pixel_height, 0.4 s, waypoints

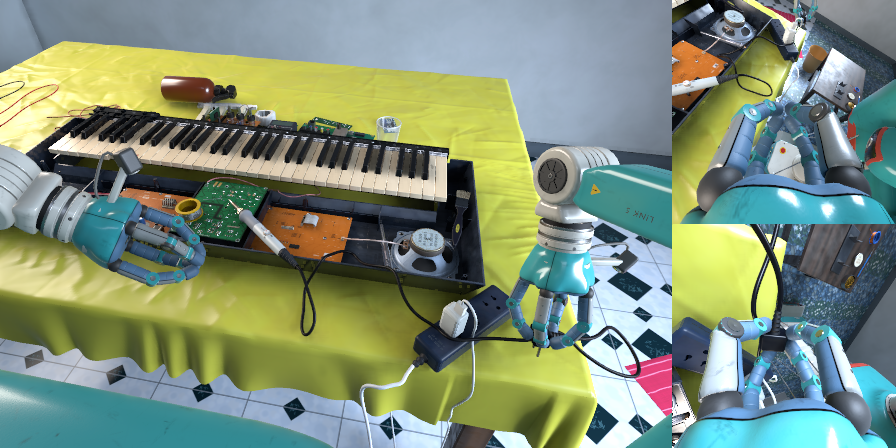R 282 478 323, -2 90 -43, -66 -34 -67, 21, tips 0 -26 123, 12 0 122, 0 9 121, -21 0 122. L -169 381 362, 87 50 -1, 45 -79 -43, 8, tips 0 11 123, 10 0 123, 0 -10 123, -10 0 123. Camera 559, 1 66 75, 100 -2 0

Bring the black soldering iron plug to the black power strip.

R534319098525527495486t500511495i486500493m500488494r514500493 L191260178500500500499t500501500i499500500m500500500r501500500
